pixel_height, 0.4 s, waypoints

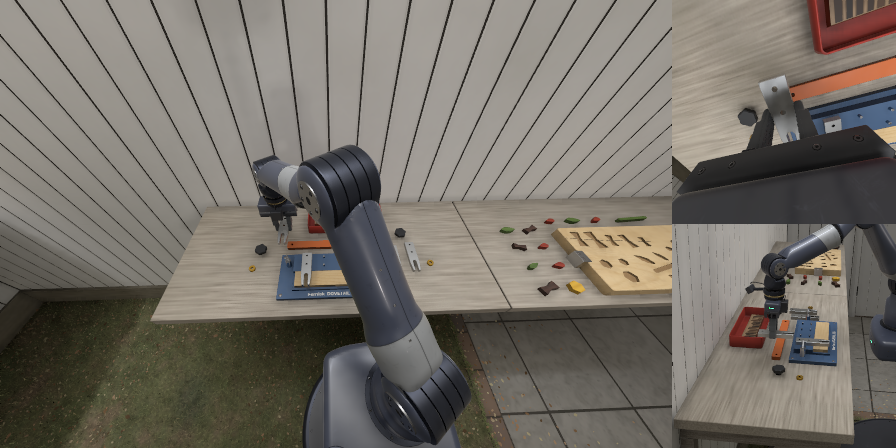R -175 571 495, 0 100 0, 100 0 4, 31. Base. Camera 673, 0 75 66, 100 0 0

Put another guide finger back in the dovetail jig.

R311249084500500500469
